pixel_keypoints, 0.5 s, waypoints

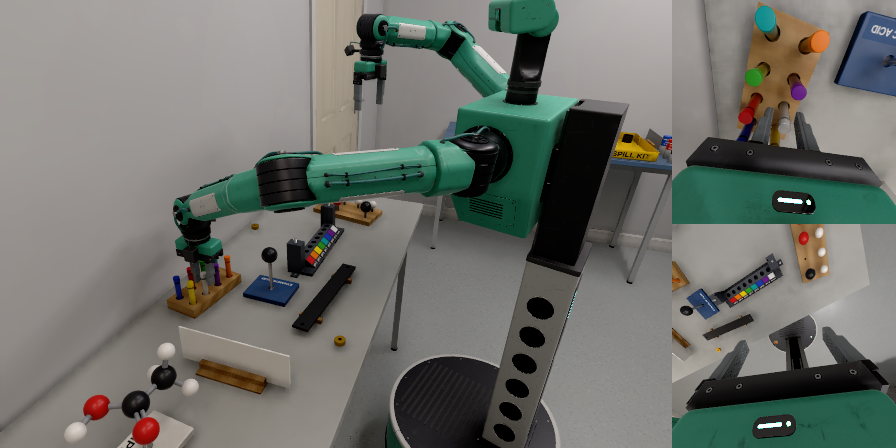R 101 -368 1279, -1 89 45, 60 -35 72, 110. L -355 147 1130, -1 89 45, 95 15 -28, 32. Base. Camera 722, 2 -89 -45

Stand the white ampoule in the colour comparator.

R534256500520323500543314500 L362525502376586502360579502 B500500500
